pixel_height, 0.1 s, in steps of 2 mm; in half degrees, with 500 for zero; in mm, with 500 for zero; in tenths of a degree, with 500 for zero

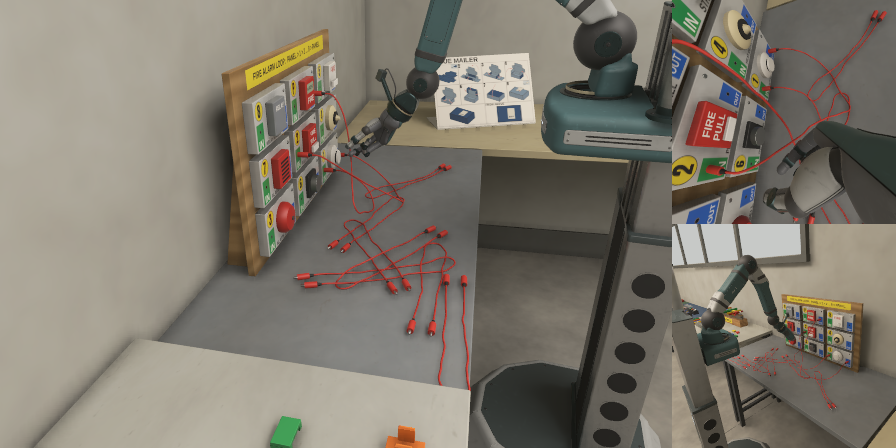R 24 421 1256, -87 43 -26, 17 74 65, 12, tips 15 28 125, 15 66 125, 7 43 74. Base. Camera 1442, -2 45 89, 100 4 0

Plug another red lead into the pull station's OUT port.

R361154506515479496499t500500500i499500499m500500500 B500500500
